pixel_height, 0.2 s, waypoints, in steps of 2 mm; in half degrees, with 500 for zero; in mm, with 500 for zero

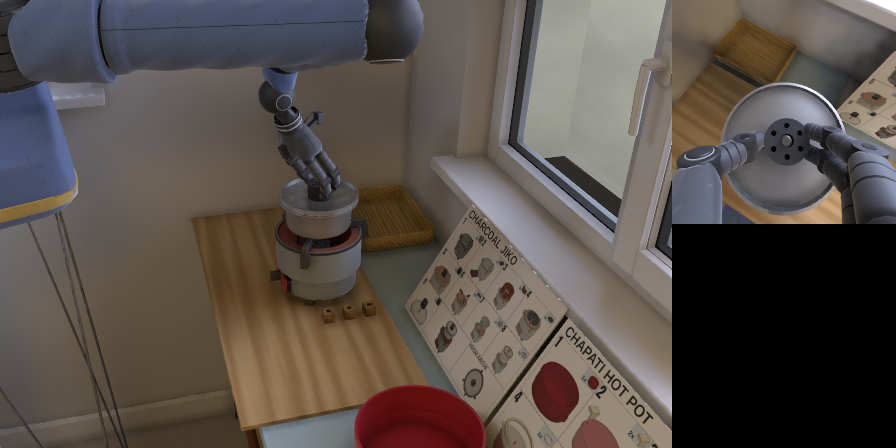R -36 788 1564, 31 91 28, 67 0 -74, 44, tips 0 -33 176, 15 34 177, -15 34 178. Camera 1847, 0 50 87, 100 -1 0

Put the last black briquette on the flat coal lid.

R316183529500500500485t500524492i500479493m500477493
